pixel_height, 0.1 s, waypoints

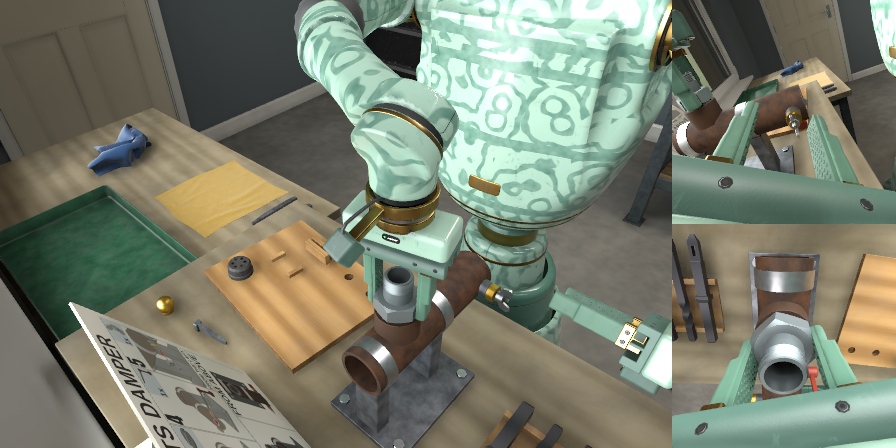R 49 408 382, 0 100 1, -86 0 50, 48. L 247 433 390, -71 0 70, 58 55 59, 47. Base. Camera 609, -3 62 79, 100 5 0

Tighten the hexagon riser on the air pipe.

R398301198499561501490 L568302174500500500501 B500500500
